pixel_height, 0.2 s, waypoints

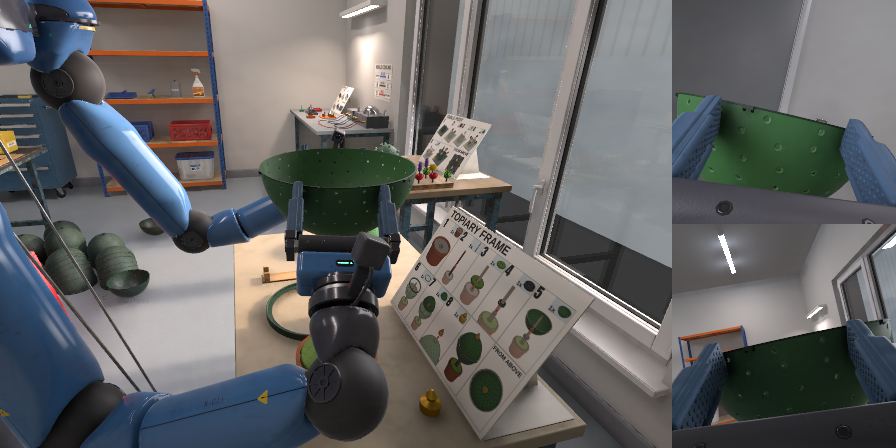R 8 153 447, -1 -51 86, 100 5 4, 94. L -3 153 675, 7 -50 -87, -100 -6 -5, 94. Base. Camera 595, 0 39 92, 100 -1 0

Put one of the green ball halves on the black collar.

R340229399500500500500 L333178399500500500500 B500500500
